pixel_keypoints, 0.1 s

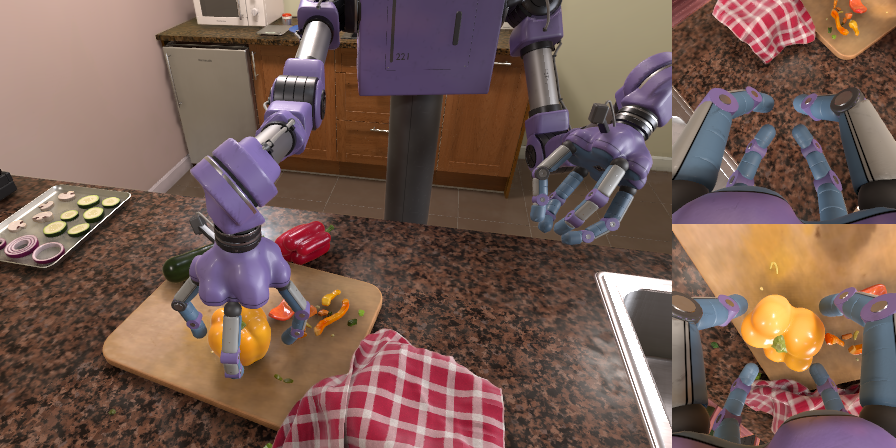R -142 167 679, -8 81 58, 100 7 3, 115, tips 0 -68 179, 67 0 179, 0 66 179, -66 0 178. L 356 -1 708, -59 80 7, -80 -59 3, 39, tips 0 29 179, 30 0 179, 0 -30 179, -30 0 179. Camera 618, -2 -81 -59

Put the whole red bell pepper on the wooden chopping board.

R402538468360629468453637465t500498500i503500500m500504500r496500500 L764408500701480500733515500t500500500i500500500m500500500r500500500
